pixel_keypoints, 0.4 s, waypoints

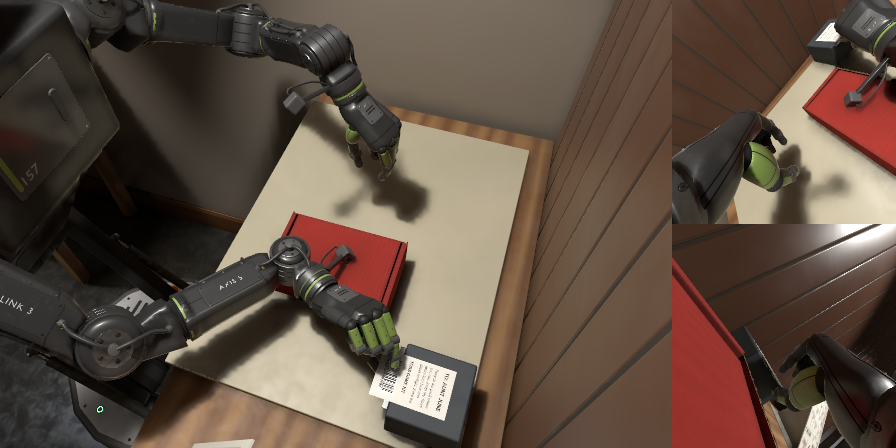R 73 210 831, 38 93 -1, 61 -26 -75, 10, tips 15 29 124, 15 64 125, 6 43 74, -10 40 66, -21 39 59. L 62 -100 985, 4 58 81, -78 -49 39, 21, tips 15 -21 124, 16 -72 125, 7 -44 75, -10 -40 66, -21 -39 60. Base. Camera 895, -3 -58 -81

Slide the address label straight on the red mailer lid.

R516596500543706497552704504t500504500i501493500m500500499r500501498l500500500 L535341500523406501544424499t500500500i500500500m500500500r500500500l501500499 B500500500
